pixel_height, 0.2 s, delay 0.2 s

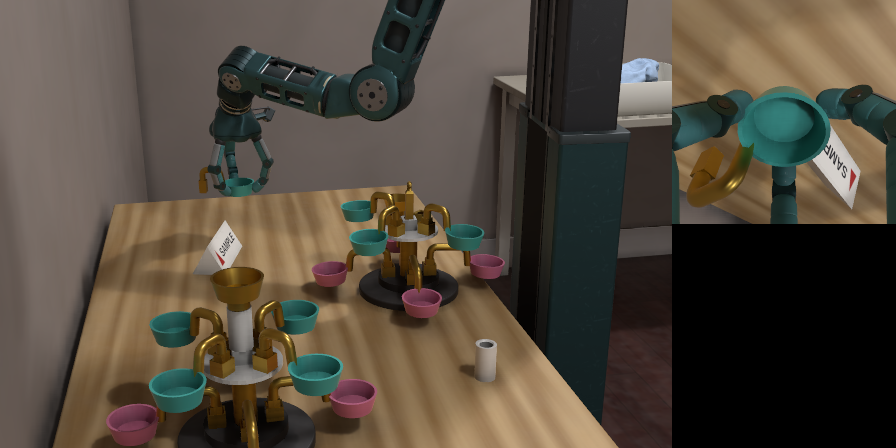R -196 492 1603, 0 100 1, 35 1 -94, 48, tips 0 -32 152, 29 16 152, -28 16 152. Base. Camera 598, -1 34 94, 100 2 0

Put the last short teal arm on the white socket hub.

R266166150499496499485t500512495i483490493m516491494 B500500500
